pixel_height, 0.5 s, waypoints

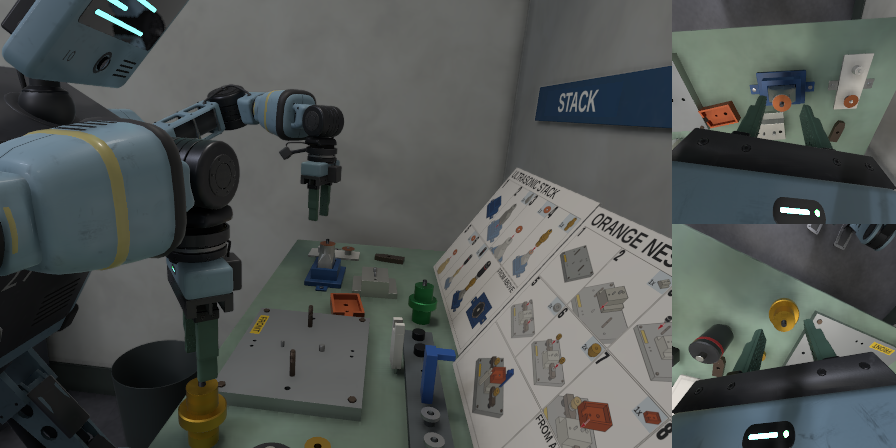R -141 278 446, 0 100 0, -49 1 87, 54. L -28 235 994, -1 100 0, 39 0 92, 48. Base. Camera 393, 1 25 97, 100 -5 0

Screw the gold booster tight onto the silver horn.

R200391066501500499500
